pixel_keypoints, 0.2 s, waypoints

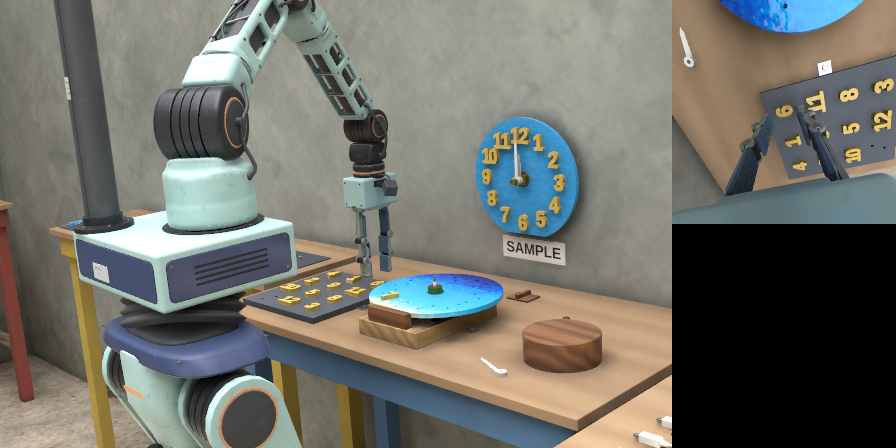R 81 81 1819, 8 97 21, -74 20 -64, 42. Base. Camera 535, -8 -97 -21

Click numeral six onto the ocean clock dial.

R535483501550564501529574501 B500500500
